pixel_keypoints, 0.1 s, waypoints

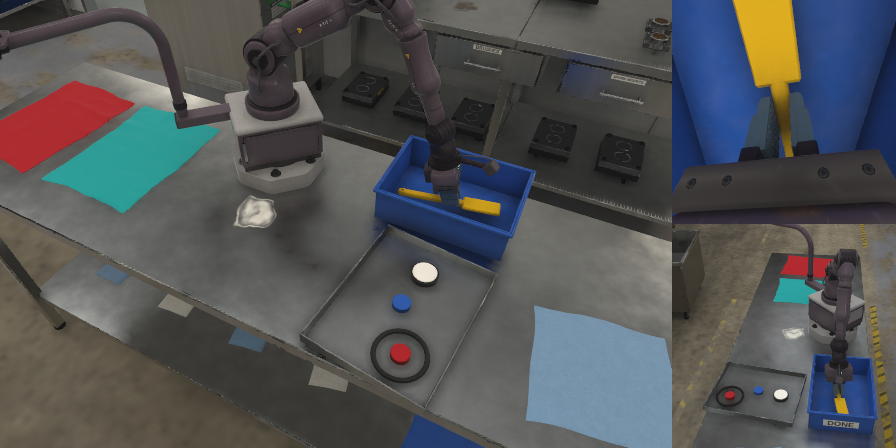R 267 -63 1117, 28 72 64, -28 70 -66, 14. Camera 1664, -1 -69 -73

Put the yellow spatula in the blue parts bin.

R614401513620459507619467516
